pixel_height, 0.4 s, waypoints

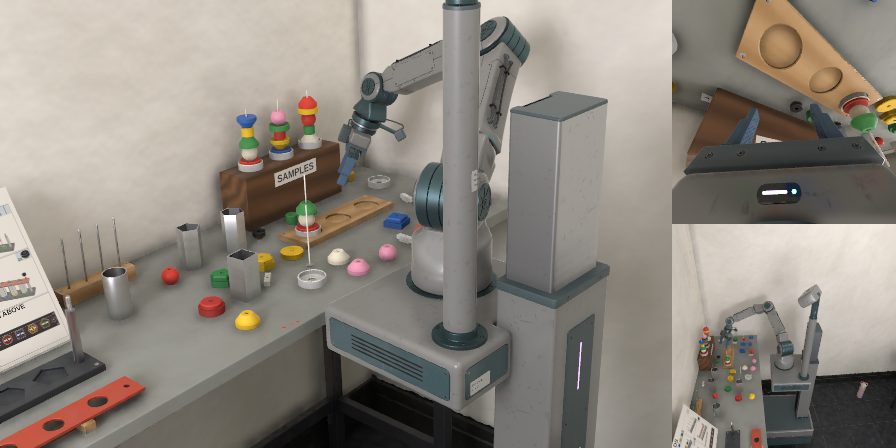R -18 697 1969, -42 91 0, -3 -1 -100, 74. Base. Camera 789, -2 39 92, 100 5 0

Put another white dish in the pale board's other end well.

R372164065501545499499 B500500500
